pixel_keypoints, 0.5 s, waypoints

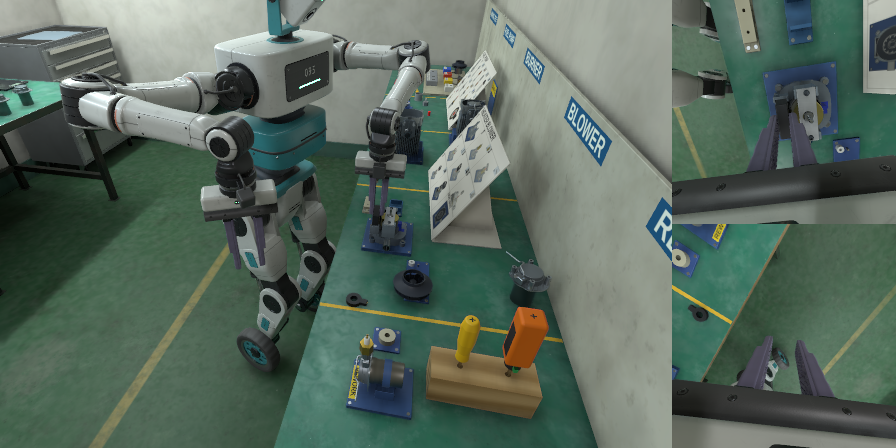R -174 71 798, 0 81 58, -97 14 -20, 36. L 116 -41 1119, -1 81 58, 98 12 -15, 17. Base. Camera 713, 0 -81 -58

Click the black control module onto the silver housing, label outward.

R406477500 L542432512543487513535486510 B500500500
